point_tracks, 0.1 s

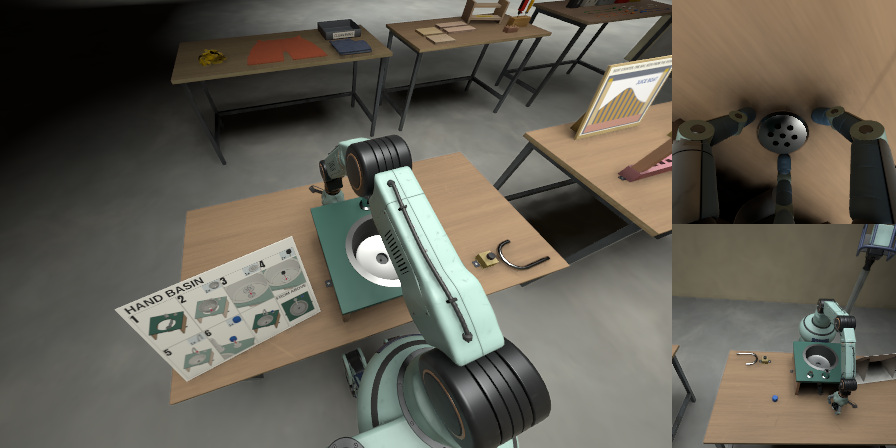R -12 -43 963, 0 57 82, 80 -49 34, 72, tips 0 -44 147, 37 22 146, -38 22 146. Base. Camera 784, 0 -57 -82
0: (331.8, 194.2, 0.864)
1: (323.5, 218.2, 0.947)
2: (340.7, 208.0, 0.978)
3: (0.000, -0.044, 0.147)
4: (0.037, 0.022, 0.146)
5: (-0.038, 0.022, 0.146)
base: (0.000, 0.000, 0.000)

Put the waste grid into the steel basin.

0: (331.8, 193.8, 0.861)
1: (323.4, 218.1, 0.943)
2: (340.7, 207.9, 0.975)
4: (0.039, 0.022, 0.147)
